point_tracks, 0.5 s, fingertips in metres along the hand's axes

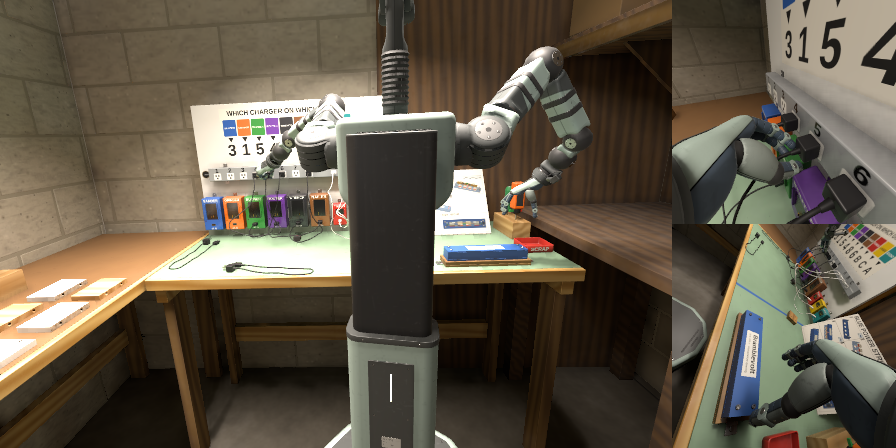R 591 -36 1093, 4 97 25, -79 -12 60, 76, tips 13 -5 104, 18 83 105, 3 84 105, -10 84 102. L -301 -210 1498, 6 48 88, 100 -4 -5, 14, tips 12 -26 105, 21 -53 105, 5 -53 105, -8 -34 56. Base. Camera 447, -5 -97 -25
0: (521.9, 174.6, 1.062)
1: (535.4, 213.6, 1.064)
2: (502.2, 210.5, 1.122)
3 thumb: (0.013, -0.005, 0.104)
4 index: (0.018, 0.083, 0.105)
5 middle: (0.003, 0.084, 0.105)
6 ring: (-0.010, 0.084, 0.102)
10: (260.0, 158.0, 1.393)
11: (270.6, 175.4, 1.497)
12: (262.9, 175.7, 1.499)
13 thumb: (0.012, -0.026, 0.105)
14 index: (0.021, -0.053, 0.105)
15 middle: (0.005, -0.053, 0.105)
16 ring: (-0.008, -0.034, 0.056)
base: (0.000, 0.000, 0.000)

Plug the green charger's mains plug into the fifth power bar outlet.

0: (522.5, 174.8, 1.062)
1: (535.9, 213.8, 1.063)
2: (502.7, 210.6, 1.121)
10: (260.3, 152.6, 1.362)
11: (274.3, 170.4, 1.465)
12: (260.9, 171.0, 1.469)
13 thumb: (0.012, -0.014, 0.104)
14 index: (0.020, -0.065, 0.105)
15 middle: (0.005, -0.065, 0.105)
